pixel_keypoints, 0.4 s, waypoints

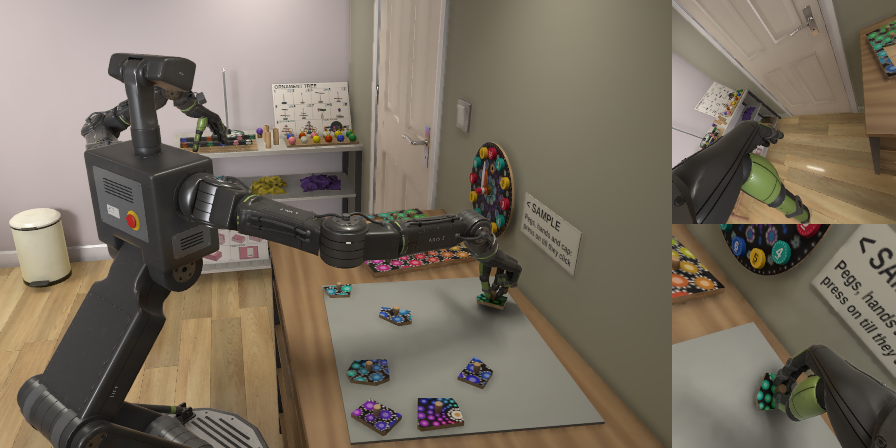R 369 161 1389, -1 92 40, 87 -19 46, 6, tips 15 35 124, 24 56 125, 6 57 125, -10 40 62, -21 39 56. L -393 -249 1854, 0 92 40, -64 30 -71, 96, tips 15 12 123, 21 -106 124, 4 -106 125, -13 -107 122, -28 -104 102. Base. Camera 748, 0 -92 -40

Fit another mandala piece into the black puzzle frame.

R648499527640569526645565525t501504499i499498499m500499500r500501499l500501499 L372324500360386500389375500 B500500500
